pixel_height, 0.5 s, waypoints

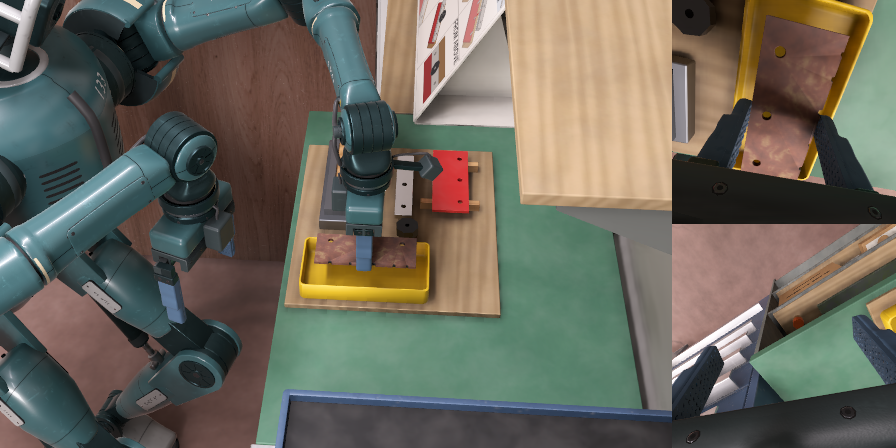R -177 888 826, 0 100 0, 41 0 91, 110. L 26 977 967, -1 100 0, -8 0 -100, 54. Base. Camera 1049, -1 69 72, 100 2 0

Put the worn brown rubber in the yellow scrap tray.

R201277162 L364254055500500499490 B500500500
